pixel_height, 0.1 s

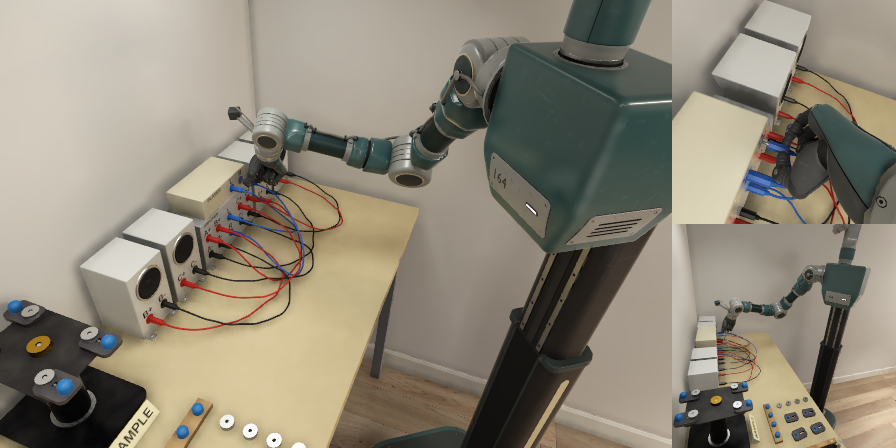R -189 630 982, -46 88 -12, 36 31 88, 2, tips 18 34 106, 19 57 108, 7 45 64, -10 43 57, -22 42 51. Base. Camera 776, 3 60 80, 100 -4 0

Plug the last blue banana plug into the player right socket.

R248185147500500500499t502516492i503485491m500500501r500500501l500500500 B500500500
